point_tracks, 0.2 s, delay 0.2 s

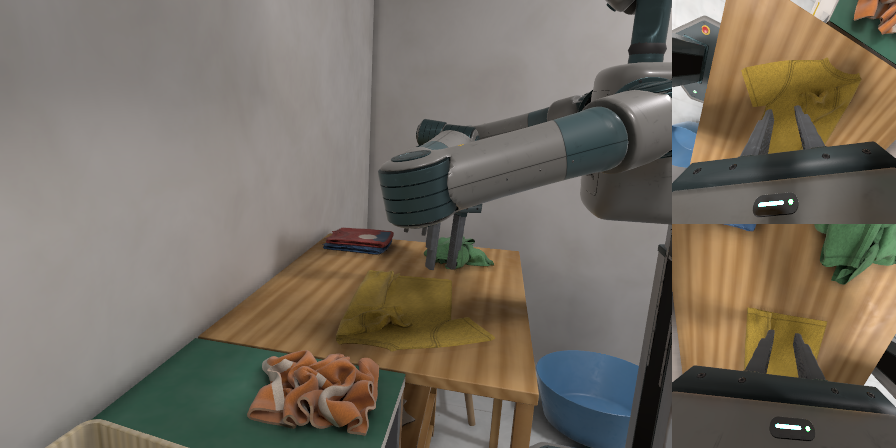R 217 13 1381, -13 95 27, 97 18 -19, 36. L 227 84 1094, -8 96 26, -96 -1 -28, 40. Base. Camera 1254, 1 -97 -24
0: (422.3, 185.1, 1.348)
1: (404.4, 226.0, 1.386)
2: (424.8, 229.8, 1.376)
10: (447.7, 208.2, 1.063)
11: (427.5, 262.2, 1.085)
12: (452.3, 261.8, 1.102)
base: (0.000, 0.000, 0.000)

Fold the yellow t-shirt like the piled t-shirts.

0: (442.0, 204.6, 1.350)
1: (425.8, 245.8, 1.387)
2: (446.6, 248.7, 1.375)
10: (473.9, 232.7, 1.065)
11: (454.3, 287.0, 1.083)
12: (478.0, 285.6, 1.103)
